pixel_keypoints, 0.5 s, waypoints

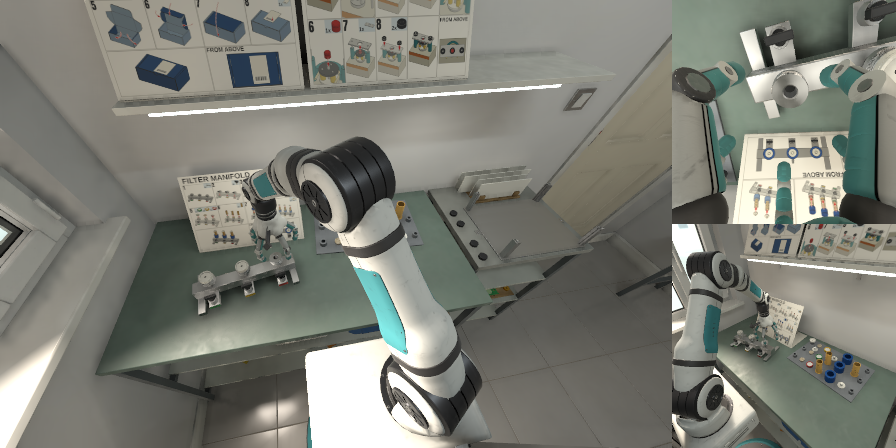R -208 69 841, -1 66 75, -69 -54 47, 119, tips 0 -70 147, 63 -21 147, 39 54 147, -39 53 147, -63 -21 147. Base. Camera 817, 0 -66 -75

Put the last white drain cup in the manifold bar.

R469479552478528554466500541t500516500i479507500m488484500r513482500l520506500 B500501500
